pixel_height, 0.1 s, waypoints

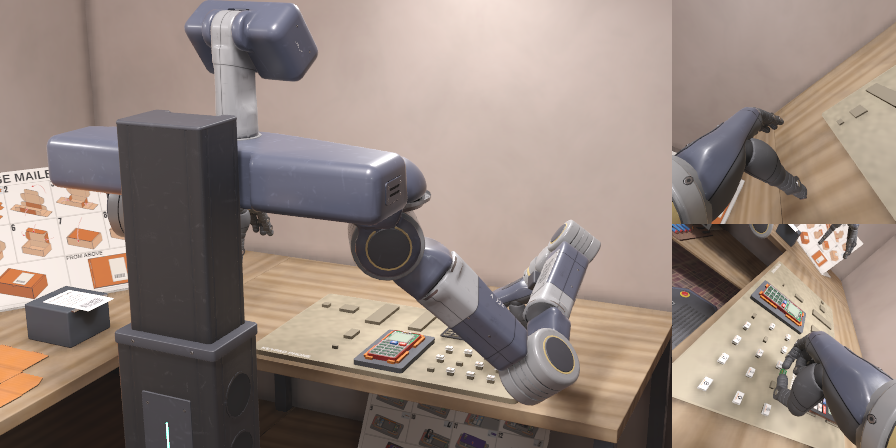R 282 720 1696, -3 100 2, -87 -3 50, 2, tips 18 34 107, 18 57 108, 6 44 70, -10 41 62, -22 40 56. L -175 598 1945, 11 97 23, -43 26 -86, 96, tips 15 12 123, 21 -106 124, 4 -106 125, -13 -107 122, -28 -104 102. Base. Camera 760, 0 28 96, 100 2 0

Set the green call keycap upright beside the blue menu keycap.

R448338047501501490498t499503499i500498499m500500501r500500500l500500500 L252244162 B501499500
